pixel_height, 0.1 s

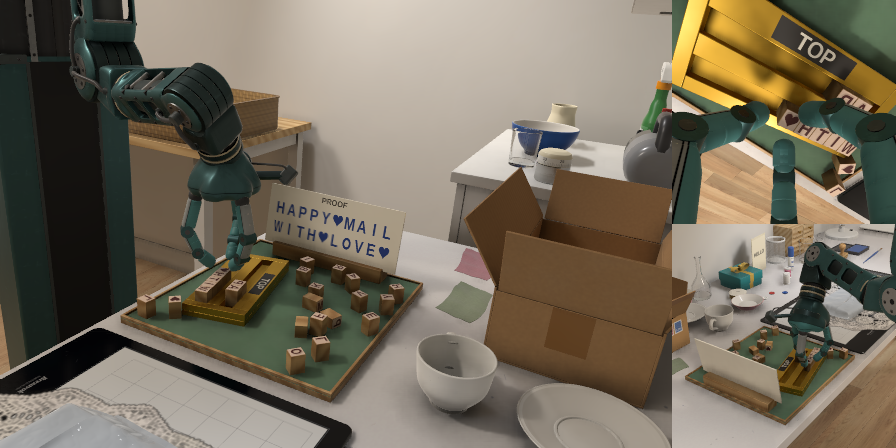R -136 338 748, 3 100 -5, -24 -4 -97, 27, tips 0 -22 152, 19 11 152, -19 11 152. Base. Camera 399, 3 35 94, 100 -8 0

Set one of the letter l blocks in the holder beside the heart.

R230255066490486493501t500500500i500501500m499500500 B500500500
